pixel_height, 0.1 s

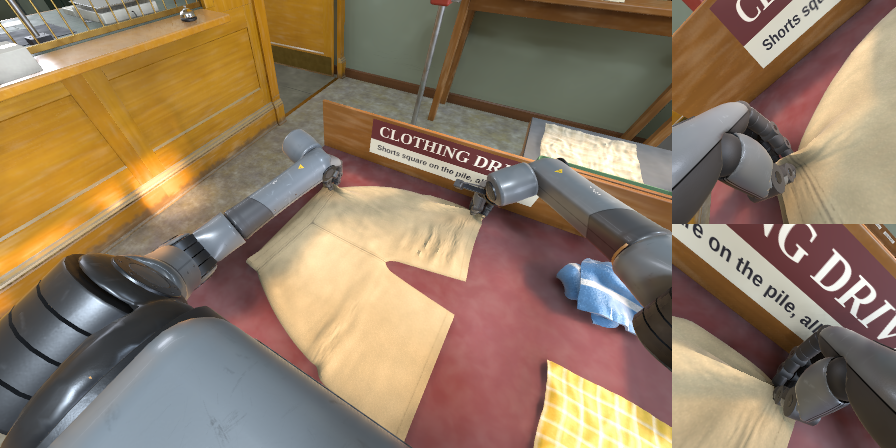R 396 564 504, 1 100 1, 51 -1 86, 0, tips 18 45 120, 25 59 124, 6 59 124, -13 54 121. L -15 567 612, -1 100 0, -51 0 -86, 1, tips 18 -43 121, 25 -61 124, 6 -60 124, -13 -56 121. Base. Head 31 51. Camera 584, 0 78 63, 100 0 0

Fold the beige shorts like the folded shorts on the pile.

R473210020499500500500t503521490i499482493m500491496r500499500 L330185016499500500499t503477489i499517493m500509496r500500500 B500500500
